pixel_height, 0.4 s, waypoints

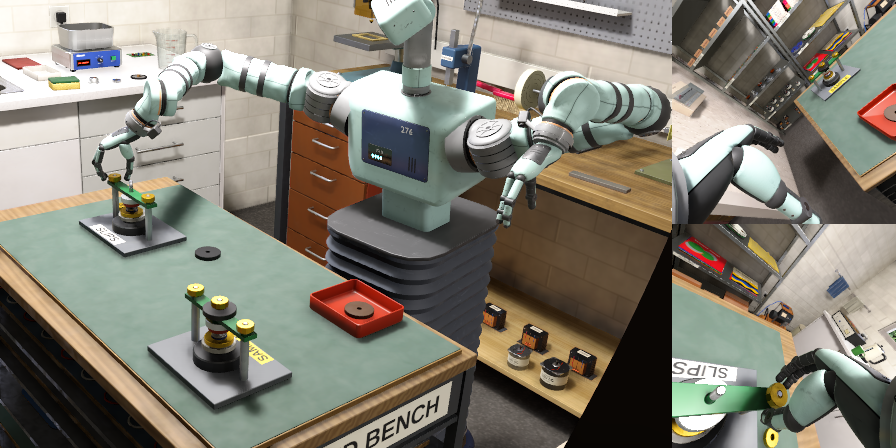R -435 641 1669, 0 100 1, -100 0 -4, 35, tips 12 15 105, 20 63 105, 6 63 105. L 333 485 1225, 0 100 0, 65 0 76, 81, tips 13 10 103, 18 -89 104, 3 -90 105. Camera 767, 3 40 92, 100 -7 0

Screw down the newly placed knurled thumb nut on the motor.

R114174125500398499499t500500500i500499500 L517210282500500500500
